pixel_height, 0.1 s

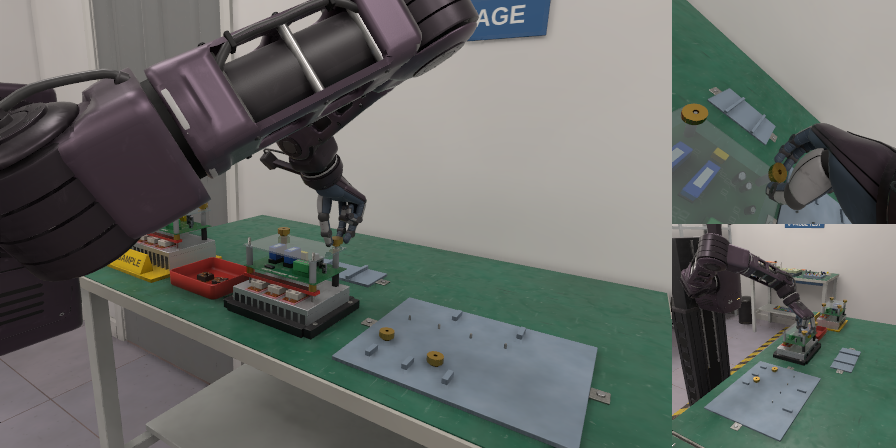R 5 197 703, 1 100 -1, 63 0 77, 22, tips 13 21 104, 20 56 105, 5 56 105, -8 36 47, -19 35 43. Base. Camera 324, 1 24 97, 100 -2 0

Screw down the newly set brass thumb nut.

R336237126500445501501t500499500i500502500m500502500r500499503l501498502 B500500500
